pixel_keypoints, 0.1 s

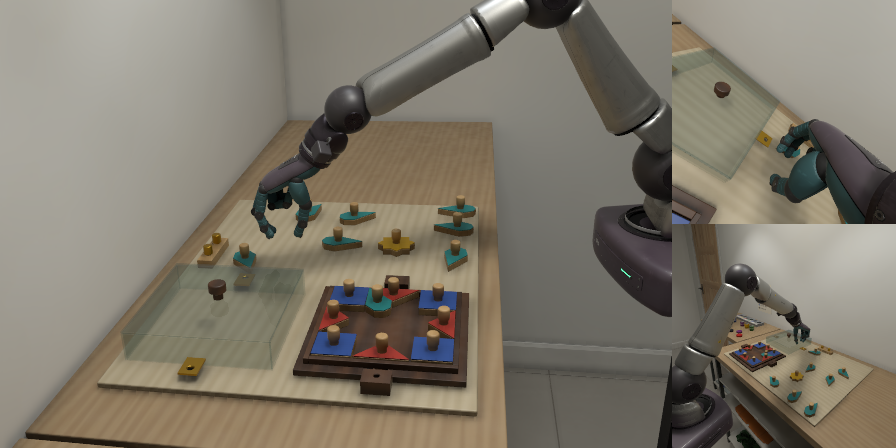R -88 9 1285, 3 92 40, -99 -3 15, 32, tips 15 23 124, 24 70 125, 7 70 125, -10 41 66, -21 39 59. Base. Camera 626, -4 -92 -40

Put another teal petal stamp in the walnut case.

R414403536435500534404498536t500499500i500501500m500500500r500499500l501500500 B500500500
